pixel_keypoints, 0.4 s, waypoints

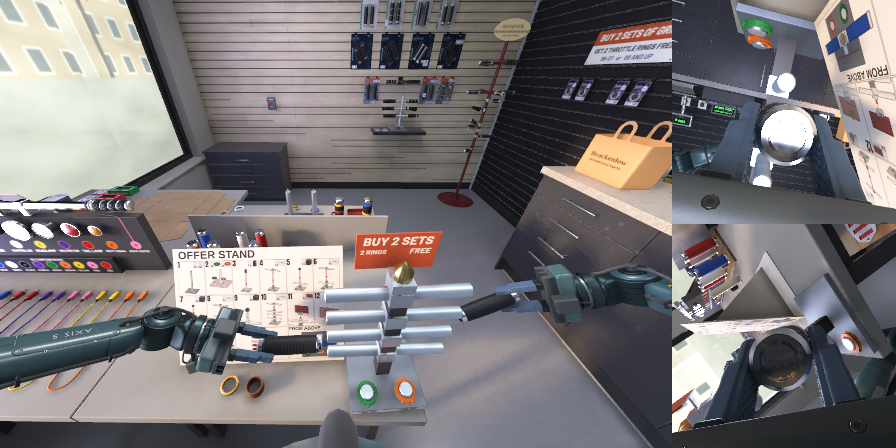R 386 173 516, -84 28 47, 40 90 18, 36. L -142 260 477, 92 31 26, -5 -55 83, 36. Base. Head 1 34. Camera 625, 0 -83 -56

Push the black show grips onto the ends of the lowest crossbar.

R743702462670677452669691435 L374665501433674470432688532 B500500500
